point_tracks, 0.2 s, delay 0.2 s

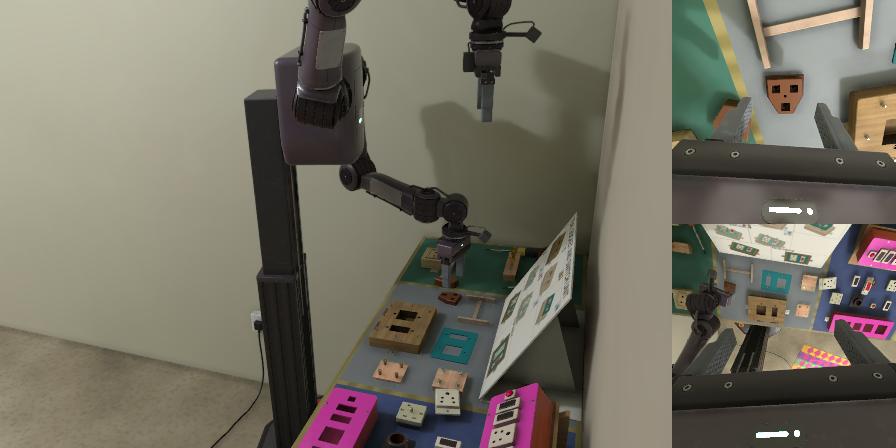R 302 -234 1216, 5 92 38, -15 39 -91, 110. L 328 150 1670, 5 92 38, -61 33 -72, 70. Base. Camera 870, -6 -92 -38
0: (485.8, 47.2, 1.170)
1: (481.0, 101.7, 1.275)
2: (485.8, 115.3, 1.157)
10: (453.4, 237.4, 1.624)
11: (444.6, 283.0, 1.638)
12: (459.6, 270.2, 1.703)
base: (0.000, 0.000, 0.000)

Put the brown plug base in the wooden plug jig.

0: (485.4, 47.2, 1.170)
1: (480.6, 101.6, 1.275)
2: (485.3, 115.2, 1.157)
10: (454.1, 247.4, 1.630)
11: (448.2, 292.4, 1.646)
12: (458.2, 279.7, 1.708)
